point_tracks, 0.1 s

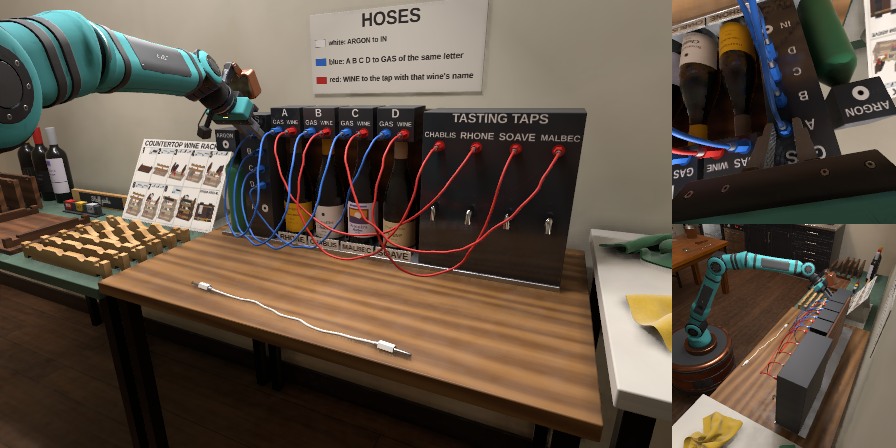R -210 -232 1082, 38 36 85, -89 -12 44, 24. Camera 427, -3 -95 -32
0: (224.9, 104.3, 0.980)
1: (260.0, 132.6, 1.072)
2: (246.1, 132.2, 1.092)

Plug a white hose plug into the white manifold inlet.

0: (223.8, 103.5, 0.976)
1: (260.0, 131.9, 1.068)
2: (244.4, 131.4, 1.090)
